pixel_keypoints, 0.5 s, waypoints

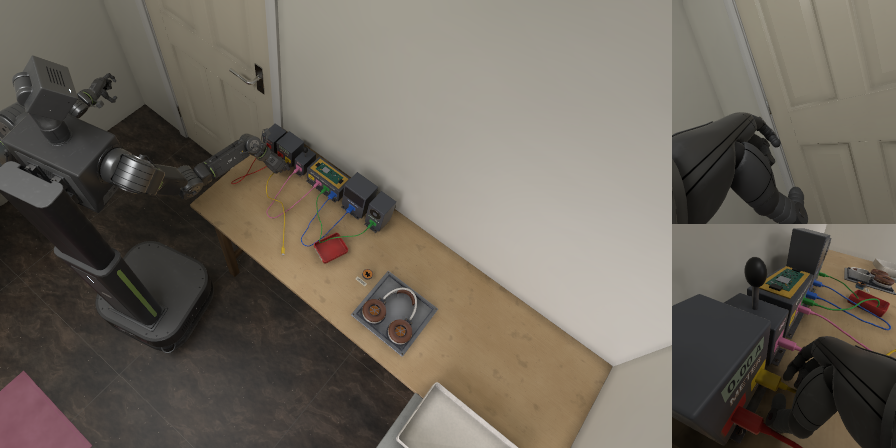R -221 -248 2012, 15 6 99, 76 63 -15, 10, tips 14 23 91, 15 54 91, 5 38 60, -8 34 53, -18 32 48. L -871 -533 1915, 43 -4 90, 3 100 3, 35, tips 13 -7 93, 13 -72 94, 5 -37 63, -8 -34 55, -18 -33 50. Base. Camera 1700, 7 -47 -88

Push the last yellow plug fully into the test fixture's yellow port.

R436402494441406495449415494t500496501i499504501m500499502r500500501l500501501 L254288499281307499281290499t500500500m500500500r500500500l500500500 B500500499
